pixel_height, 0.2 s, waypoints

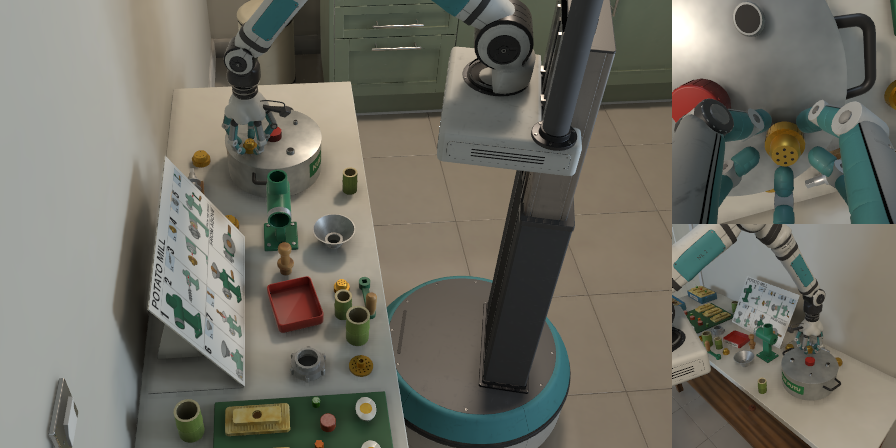R -204 1253 1531, 0 100 0, -95 0 -30, 45, tips 0 -31 147, 29 -9 147, 18 24 146, -18 25 147, -29 -9 146. Base. Camera 1380, 0 71 71, 100 -1 0

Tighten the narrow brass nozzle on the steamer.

R249142125500448500501t500500500i500500500m500500500r501500500l501500500 B500500500
